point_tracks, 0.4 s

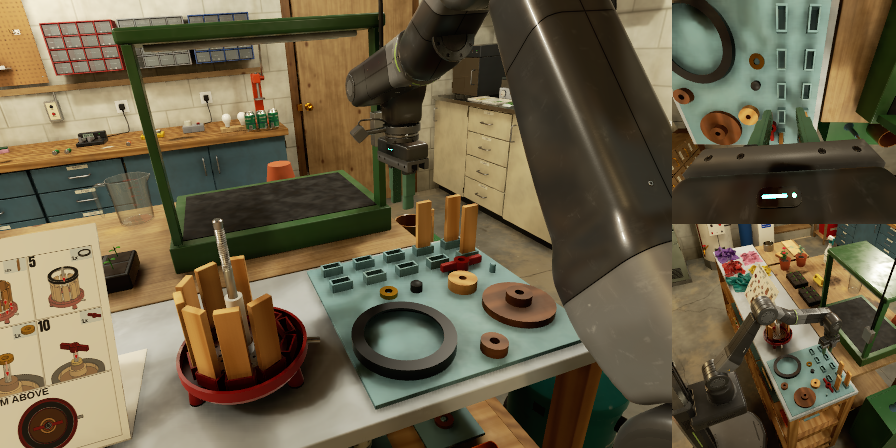R 133 -49 810, 7 91 40, -40 -35 85, 34. Base. Camera 471, -7 -91 -41
0: (400.7, 139.3, 0.761)
1: (408.4, 202.6, 0.787)
2: (394.1, 194.8, 0.832)
base: (0.000, 0.000, 0.000)

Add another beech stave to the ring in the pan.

0: (420.2, 133.3, 0.820)
1: (425.9, 192.6, 0.846)
2: (413.4, 185.3, 0.893)
